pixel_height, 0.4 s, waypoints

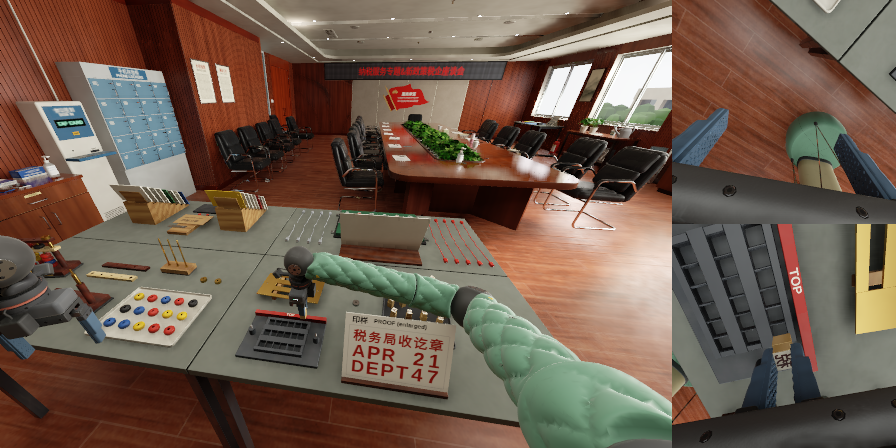R -108 637 559, 0 100 1, 14 -1 99, 15. L -557 448 303, 0 100 0, 96 0 28, 110. Camera 740, 0 48 88, 100 -1 0

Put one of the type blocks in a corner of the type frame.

R302309100499500500485 L064341292500500500500
